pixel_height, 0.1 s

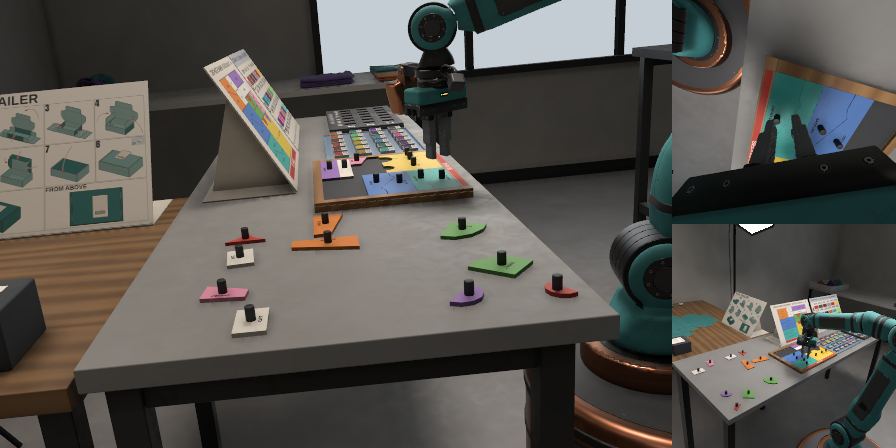R 168 254 1227, 0 100 2, -86 1 -51, 22. Camera 331, -3 30 96, 100 9 0

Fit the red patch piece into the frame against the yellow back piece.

R450158078499501499500
